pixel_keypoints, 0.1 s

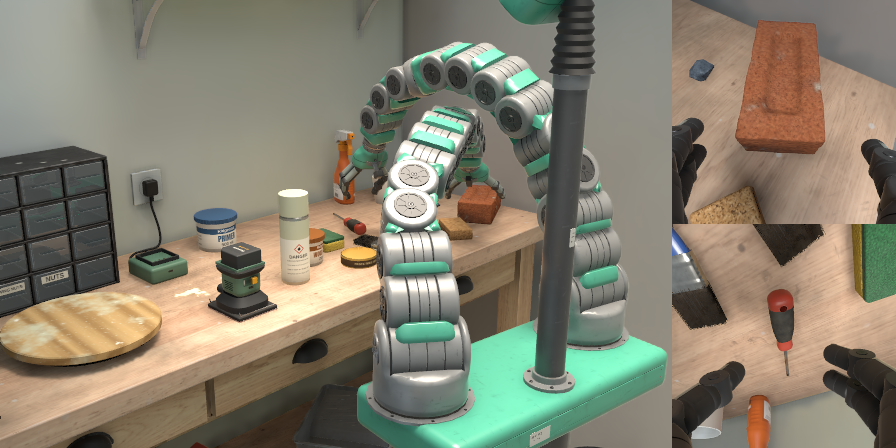R 67 -88 2109, -19 73 66, -94 7 -34, 63, tips 0 -40 145, 12 40 147, -12 40 146. L 381 -85 2180, 24 48 85, 95 7 -31, 126, tips 0 73 146, 12 -72 147, -12 -72 147. Camera 681, -1 -95 -30

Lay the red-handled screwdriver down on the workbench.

R534396500539448501508450499t500500500m500500500 L633418500664456500611451500t500500500i500500500m500499500
